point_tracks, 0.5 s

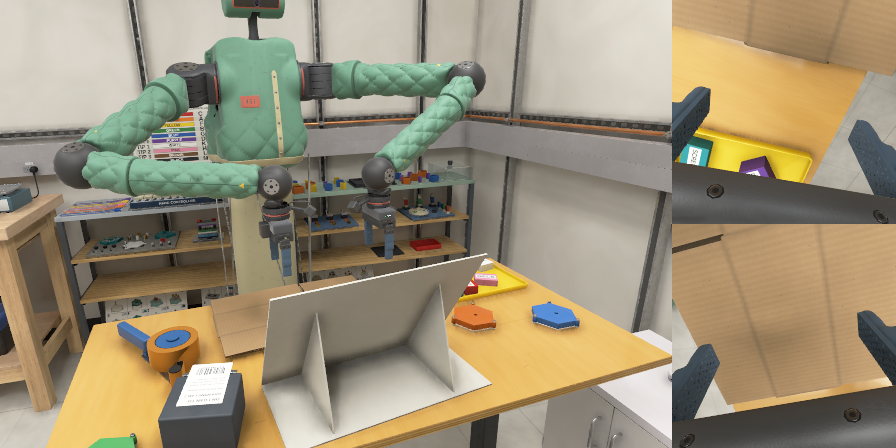R -142 100 1102, 3 95 30, 37 27 -89, 110. L 119 65 1202, 3 95 30, -37 -27 89, 110. Base. Camera 570, -3 -95 -30
0: (276.3, 217.0, 1.067)
1: (273.5, 253.5, 1.160)
2: (286.6, 271.1, 1.045)
10: (377.3, 205.0, 1.166)
11: (367.3, 239.4, 1.260)
12: (388.7, 254.1, 1.144)
base: (0.000, 0.000, 0.000)

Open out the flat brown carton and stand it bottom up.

0: (280.8, 231.3, 1.083)
1: (278.8, 267.5, 1.167)
2: (289.9, 283.2, 1.070)
10: (374.1, 218.9, 1.176)
11: (366.1, 253.2, 1.261)
12: (383.6, 266.5, 1.164)
